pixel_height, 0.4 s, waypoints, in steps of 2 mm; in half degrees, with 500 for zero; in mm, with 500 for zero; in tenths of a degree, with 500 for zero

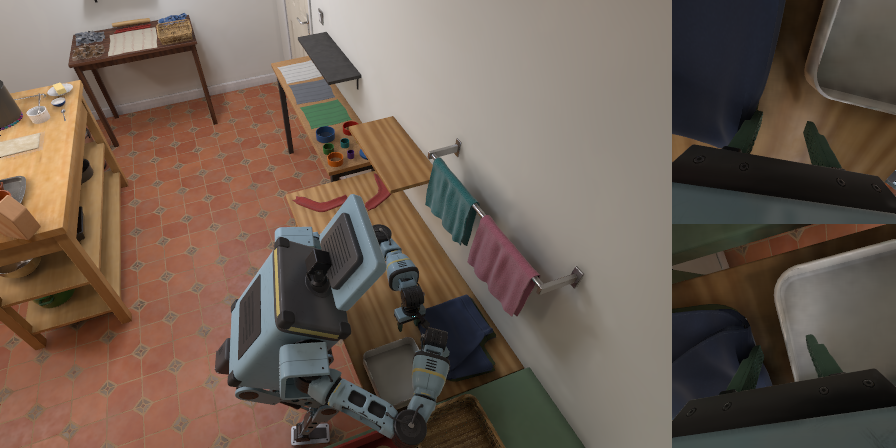R 276 1543 698, 0 100 -1, -94 0 -33, 60. L 219 1546 874, 1 100 1, -94 1 -34, 58. Base. Camera 2349, -3 73 68, 100 4 0

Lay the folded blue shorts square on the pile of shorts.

R426367403500500500501 L405325402500500500503 B500500500
